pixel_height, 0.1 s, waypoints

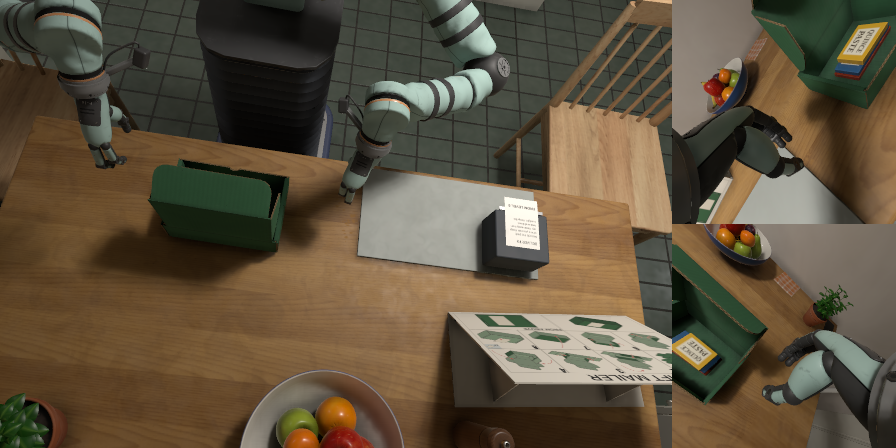R -267 713 389, 11 97 20, -13 22 -97, 40, tips 13 14 104, 18 66 105, 3 69 105. L 135 843 397, 7 99 16, 36 -17 92, 26, tips 13 -19 105, 18 -57 105, 4 -58 105. Base. Camera 977, 12 93 34, 99 -12 0

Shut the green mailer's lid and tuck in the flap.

R160167289504501497505t499496500i500503500m500500501 L394203145503505498499t499498500i500499500m500500500 B500499500
